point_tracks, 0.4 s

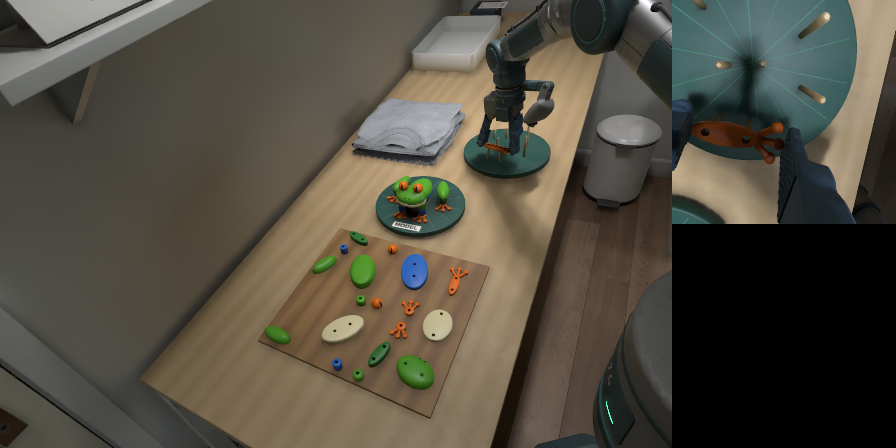R 460 -197 1114, 28 77 57, 68 26 -68, 75. Base. Camera 748, -18 -73 -66
0: (509.4, 104.7, 1.045)
1: (494.4, 145.1, 1.146)
2: (529.8, 150.0, 1.081)
base: (0.000, 0.000, 0.000)

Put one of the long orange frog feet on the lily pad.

0: (509.4, 106.5, 1.049)
1: (495.1, 146.7, 1.149)
2: (529.0, 151.5, 1.086)
